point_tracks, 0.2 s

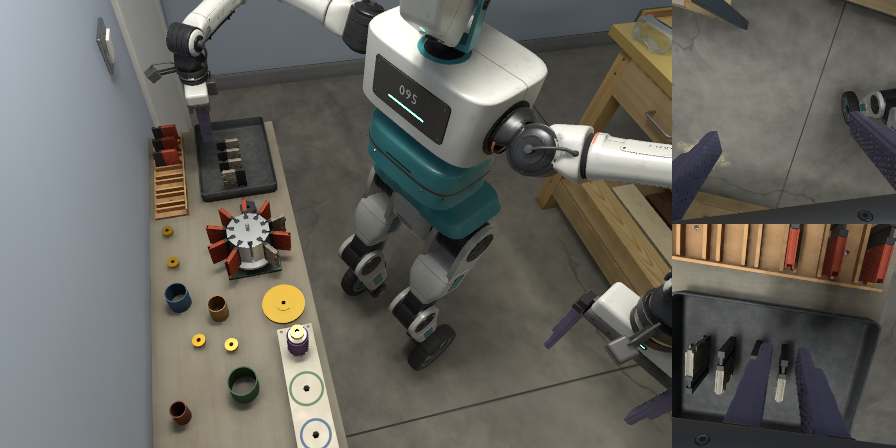R -322 -229 1214, -3 59 80, -24 -79 57, 24. L 374 221 706, -4 60 80, -62 -64 45, 128. Base. Camera 1812, 4 -60 -80
0: (197.1, 92.9, 1.118)
1: (207.2, 137.7, 1.202)
2: (205.7, 125.8, 1.227)
10: (635.4, 341.8, 0.610)
11: (550.1, 336.7, 0.740)
12: (637.2, 416.6, 0.673)
base: (0.000, 0.000, 0.000)

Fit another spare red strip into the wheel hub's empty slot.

0: (172.9, 96.8, 1.106)
1: (184.5, 141.7, 1.190)
2: (183.5, 129.7, 1.215)
10: (635.6, 341.8, 0.610)
11: (550.2, 336.6, 0.740)
12: (637.3, 416.6, 0.673)
